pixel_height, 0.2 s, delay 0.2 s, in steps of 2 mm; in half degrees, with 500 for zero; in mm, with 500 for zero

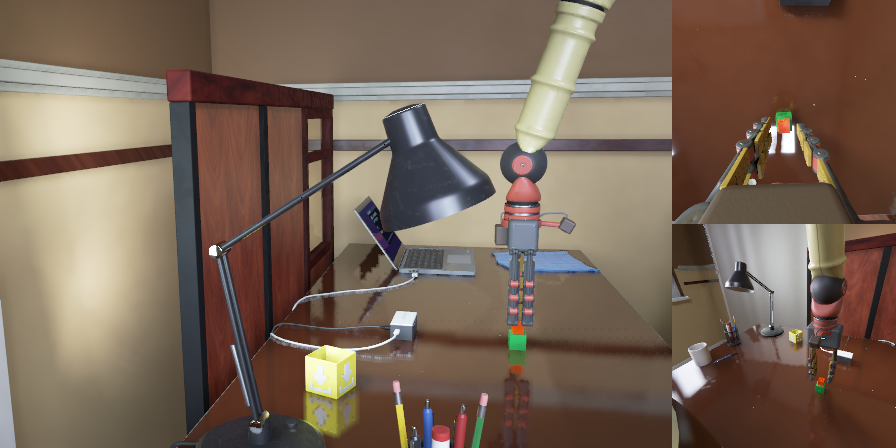R 342 363 1124, 1 100 0, 19 0 98, 42. Camera 1187, 0 17 99, 100 1 0

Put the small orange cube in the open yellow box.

R518315406500500500500
